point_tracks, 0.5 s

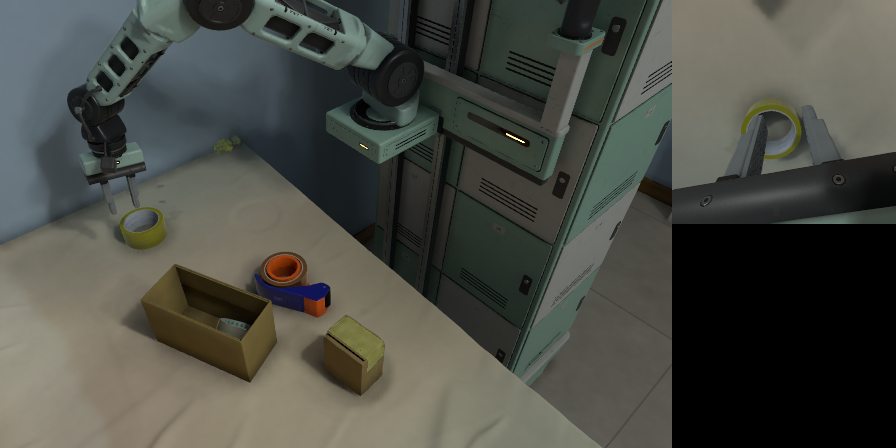R -443 -41 1090, 0 83 56, -84 31 -45, 36. Camera 844, -1 -74 -67
0: (109.1, 151.2, 1.023)
1: (136.6, 199.5, 1.103)
2: (109.3, 207.2, 1.077)

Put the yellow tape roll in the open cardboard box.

0: (97.5, 161.5, 1.081)
1: (127.8, 204.2, 1.165)
2: (101.8, 211.5, 1.147)
